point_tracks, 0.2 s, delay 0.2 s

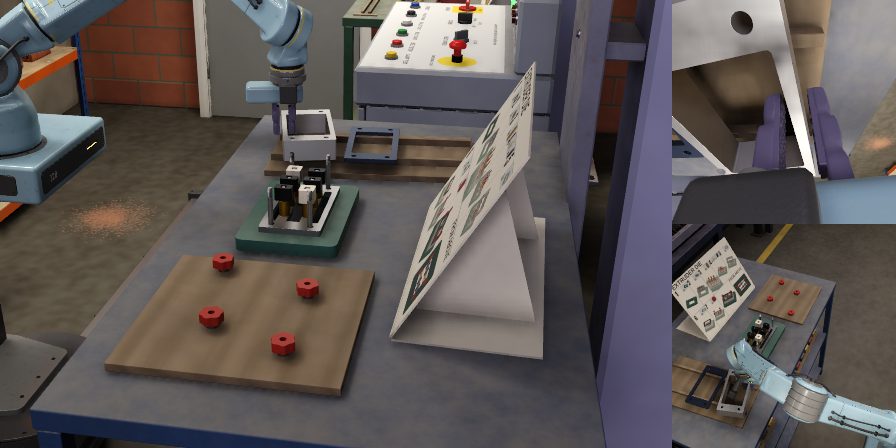R -90 -185 1671, 0 90 43, -100 3 -7, 17. Base. Camera 615, 0 -90 -43
0: (286.3, 64.3, 1.619)
1: (297.3, 125.8, 1.672)
2: (278.0, 126.3, 1.670)
base: (0.000, 0.000, 0.000)

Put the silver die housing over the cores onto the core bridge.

0: (284.9, 74.8, 1.627)
1: (296.0, 135.8, 1.680)
2: (276.8, 136.2, 1.677)
